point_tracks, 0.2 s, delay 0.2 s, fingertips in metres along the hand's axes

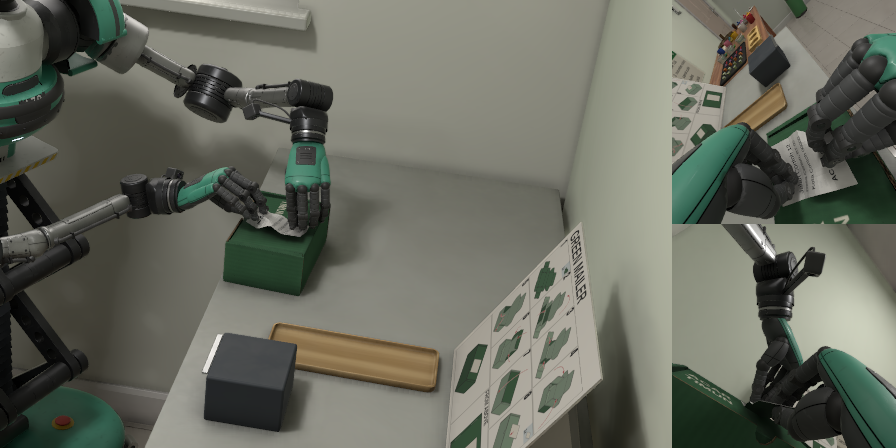R -135 -25 1956, 84 55 3, 49 -73 -48, 0, tips 14 41 124, 21 52 125, 4 56 127, -13 46 121, -28 49 110. L -69 -4 1954, -3 90 44, 2 -44 90, 0, tips 13 -42 123, 22 -49 125, 4 -51 125, -13 -51 122, -28 -53 109. Base. Camera 975, 11 -89 -45
0: (199.9, 171.1, 1.952)
1: (255.1, 212.9, 1.961)
2: (260.4, 204.5, 1.951)
3 thumb: (0.014, 0.041, 0.124)
4 index: (0.021, 0.052, 0.125)
5 middle: (0.004, 0.056, 0.127)
6 ring: (-0.013, 0.046, 0.121)
7 little: (-0.028, 0.049, 0.110)
10: (296.9, 157.0, 1.901)
11: (296.0, 218.0, 1.963)
12: (295.4, 223.0, 1.945)
13 thumb: (0.013, -0.042, 0.123)
14 index: (0.022, -0.049, 0.125)
15 middle: (0.004, -0.051, 0.125)
16 ring: (-0.013, -0.051, 0.122)
17 little: (-0.028, -0.053, 0.109)
base: (0.000, 0.000, 0.000)

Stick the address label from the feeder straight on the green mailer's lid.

0: (201.1, 168.8, 1.948)
1: (255.7, 211.8, 1.959)
2: (262.3, 201.4, 1.947)
3 thumb: (0.013, 0.036, 0.124)
4 index: (0.021, 0.055, 0.125)
5 middle: (0.004, 0.061, 0.127)
6 ring: (-0.013, 0.051, 0.121)
7 little: (-0.028, 0.054, 0.110)
10: (297.0, 160.2, 1.903)
11: (295.9, 220.8, 1.966)
12: (295.3, 225.9, 1.948)
13 thumb: (0.015, -0.046, 0.123)
15 middle: (0.004, -0.050, 0.124)
16 ring: (-0.013, -0.051, 0.121)
17 little: (-0.028, -0.052, 0.109)
